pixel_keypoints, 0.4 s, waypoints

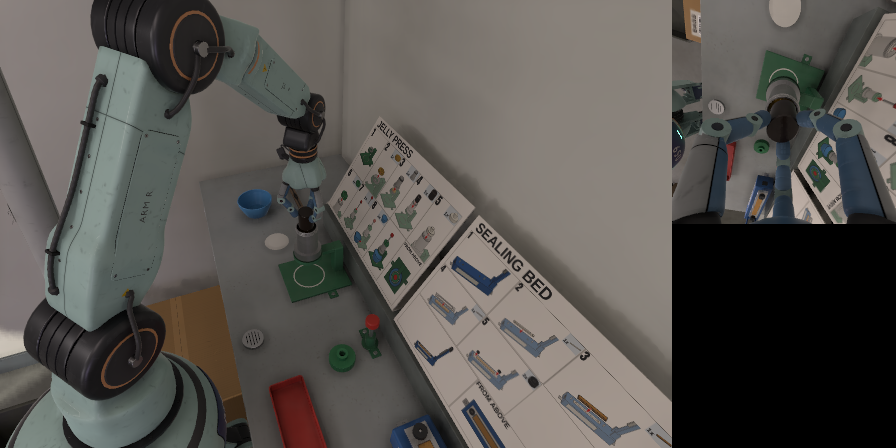R -71 -31 906, -1 75 66, 99 -9 13, 35, tips 0 -26 146, 21 13 146, -23 12 146. Base. Camera 1571, 1 -75 -66

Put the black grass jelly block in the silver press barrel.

R467429518462492518478490516t500505498i494497498m507497498 B500500500
